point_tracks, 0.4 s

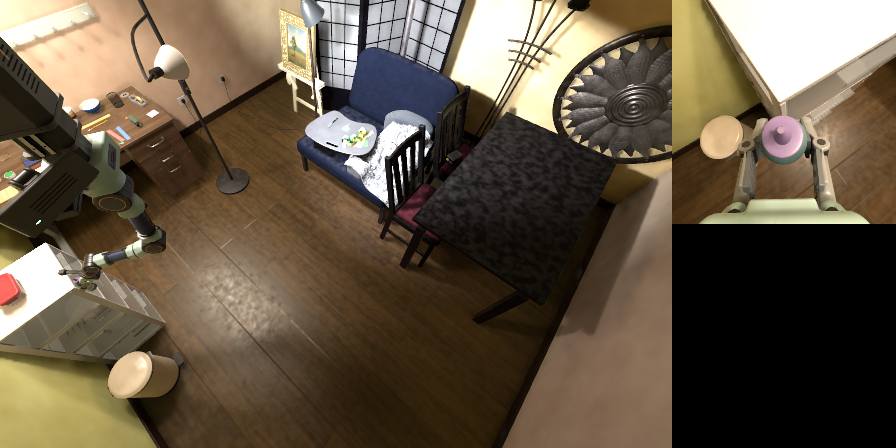R -1296 311 1435, -66 55 51, -29 -82 50, 40. Base. Camera 2246, -1 -51 -86
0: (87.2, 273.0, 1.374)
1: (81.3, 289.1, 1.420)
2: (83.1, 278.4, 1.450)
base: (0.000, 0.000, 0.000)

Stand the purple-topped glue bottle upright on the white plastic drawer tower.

0: (70.2, 266.8, 1.304)
1: (64.7, 283.5, 1.351)
2: (66.7, 273.4, 1.378)
